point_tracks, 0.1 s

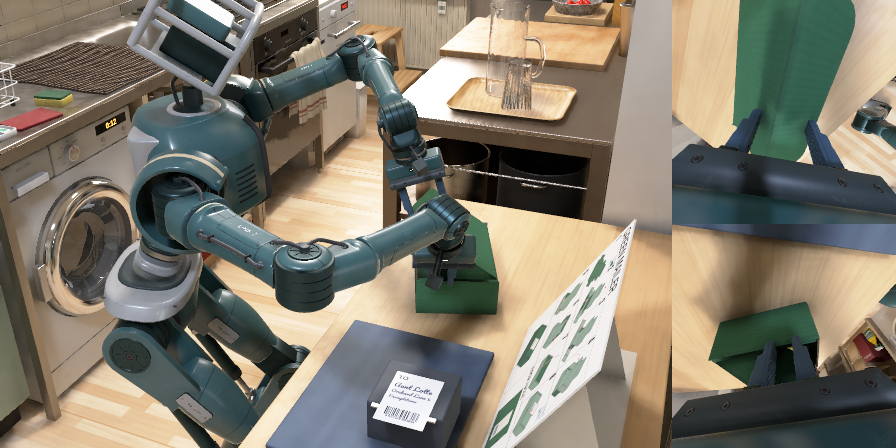R 199 101 1482, 7 54 84, -100 -2 9, 22. L 187 -28 1587, 32 84 43, -94 25 22, 60. Base. Camera 1682, -2 -88 -47
0: (443.4, 243.7, 1.381)
1: (451.6, 277.0, 1.480)
2: (429.0, 276.5, 1.483)
10: (410.8, 157.1, 1.535)
11: (408.5, 214.3, 1.595)
12: (446.8, 204.2, 1.578)
base: (0.000, 0.000, 0.000)

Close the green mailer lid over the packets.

0: (443.4, 248.5, 1.387)
1: (451.3, 282.3, 1.485)
2: (429.0, 281.9, 1.488)
10: (426.6, 163.4, 1.538)
11: (417.8, 219.8, 1.599)
12: (456.8, 213.1, 1.585)
